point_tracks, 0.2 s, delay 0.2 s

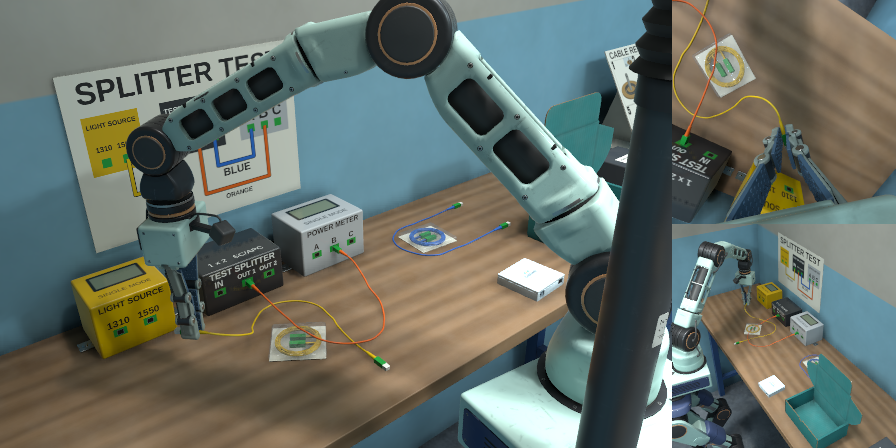R -216 149 912, 4 90 43, -18 43 -88, 8. Base. Camera 617, -4 -89 -45
0: (178.6, 251.7, 0.859)
1: (194.5, 316.9, 0.924)
2: (187.3, 327.7, 0.899)
base: (0.000, 0.000, 0.000)

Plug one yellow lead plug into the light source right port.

0: (153.0, 246.6, 0.883)
1: (171.7, 312.8, 0.941)
2: (160.1, 318.3, 0.929)
